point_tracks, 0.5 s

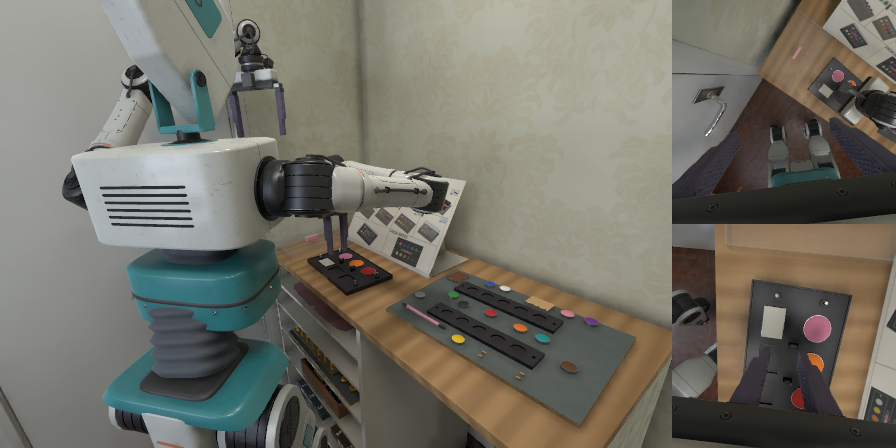R 4 77 1009, 6 94 34, 87 -22 45, 38. L -224 -276 960, 7 94 33, 97 2 -25, 128. Base. Camera 480, -7 -94 -33
0: (333.9, 211.2, 0.967)
1: (328.4, 249.7, 0.996)
2: (344.3, 245.0, 1.022)
10: (254.4, 88.0, 0.921)
11: (283.2, 129.8, 0.941)
12: (238.5, 132.5, 0.979)
base: (0.000, 0.000, 0.000)

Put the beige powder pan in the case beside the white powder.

0: (378.6, 213.7, 0.897)
1: (371.4, 255.3, 0.923)
2: (387.2, 250.0, 0.950)
10: (254.4, 88.0, 0.921)
11: (283.2, 129.8, 0.941)
12: (238.5, 132.4, 0.979)
